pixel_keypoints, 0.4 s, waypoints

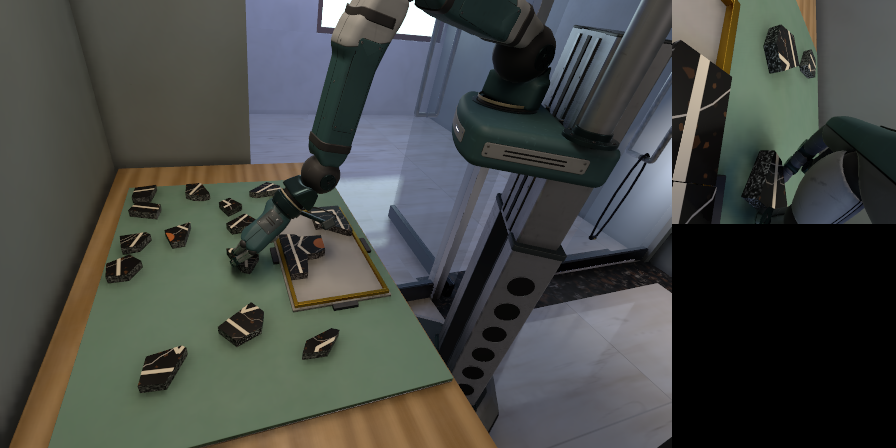R -193 66 729, -58 49 66, -48 45 -75, 18, tips 16 24 124, 15 69 125, 7 45 62. Base. Camera 515, 11 -82 -56

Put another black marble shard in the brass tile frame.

R445517518411542494404551508t500502500i500498500m500500500 B500500500
